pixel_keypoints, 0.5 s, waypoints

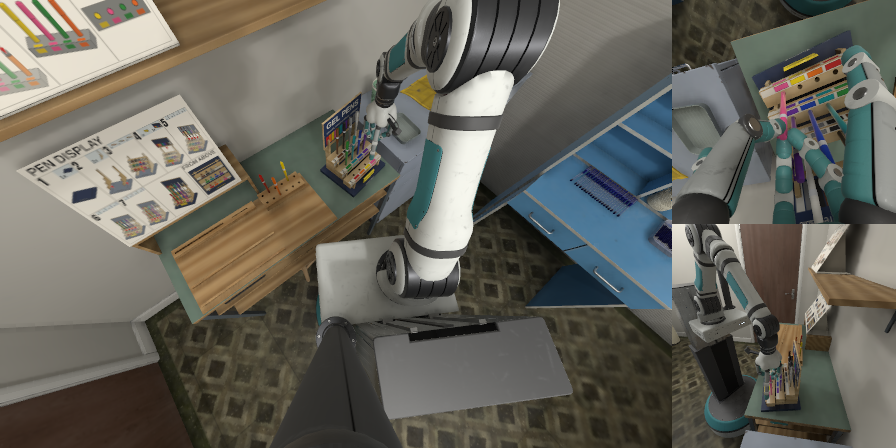R 148 -327 833, -1 35 94, -86 -48 17, 6, tips 0 -10 146, 90 -29 145, 6 8 147, -7 10 146, -91 -29 145. Base. Camera 1706, 0 -36 -93

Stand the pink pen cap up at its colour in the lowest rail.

R544331510539371509536368507t500500500i500500500m500500499r500500499l501500500 B500500500
